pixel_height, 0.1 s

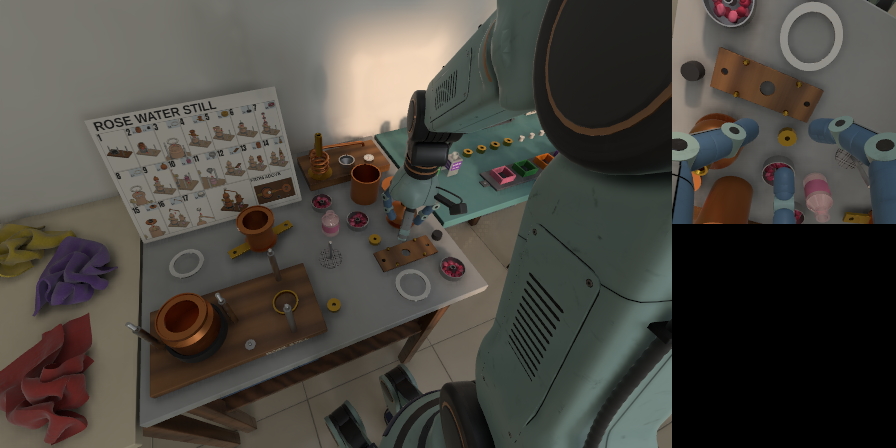R 147 498 404, -1 100 0, -97 -1 -25, 45, tips 0 -31 147, 26 15 146, -26 15 147. Base. Camera 627, 0 78 63, 100 0 0

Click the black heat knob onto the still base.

R423216119501495499501t500500500i500500500m500500500
